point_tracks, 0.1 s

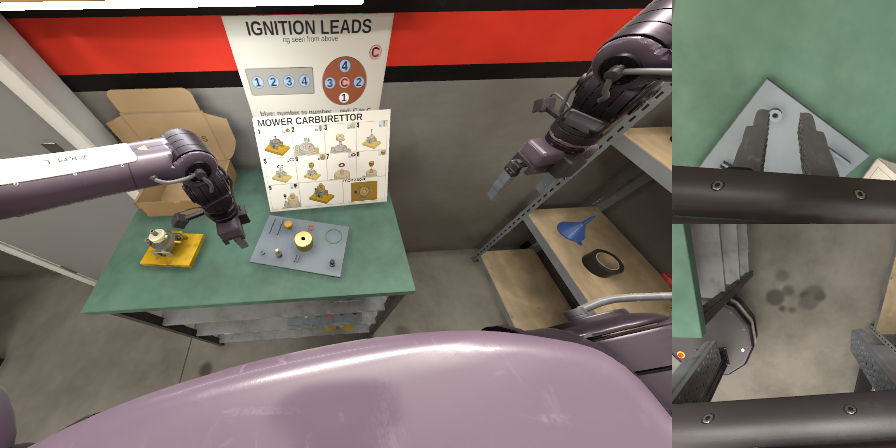R 403 -74 495, 0 57 82, 98 -15 11, 110. L -259 43 619, 0 57 82, -39 -76 52, 24. Base. Camera 630, 0 -57 -82
0: (563.1, 142.1, 0.396)
1: (491.0, 193.4, 0.488)
2: (543.8, 185.5, 0.501)
10: (223.7, 211.9, 0.520)
11: (240.0, 232.3, 0.630)
12: (242.7, 244.8, 0.607)
base: (0.000, 0.000, 0.000)

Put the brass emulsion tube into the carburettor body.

0: (563.3, 142.0, 0.396)
1: (491.1, 193.2, 0.488)
2: (543.9, 185.3, 0.501)
10: (245.2, 216.2, 0.530)
11: (257.3, 235.7, 0.640)
12: (261.1, 248.0, 0.617)
